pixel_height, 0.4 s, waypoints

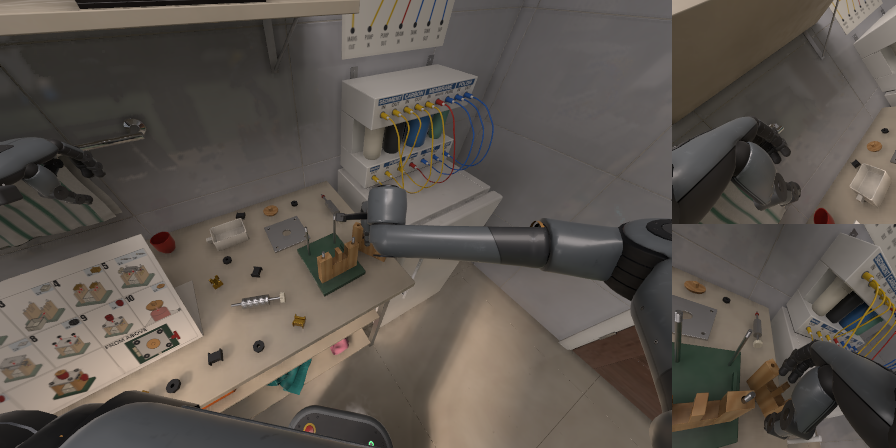R 89 497 437, 0 100 0, 7 0 100, 56, tips 17 10 124, 27 83 125, 6 83 125, -16 83 120. L -458 263 347, -5 91 41, 8 42 -91, 38, tips 17 -20 124, 26 -74 125, 6 -74 125, -13 -40 67. Base. Camera 650, 0 73 68, 100 0 0

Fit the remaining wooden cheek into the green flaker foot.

R381225148501547498499t500500500i500500500m500500500r500500500 L086183388t500500500i500500500m500500500r500500500 B500500500
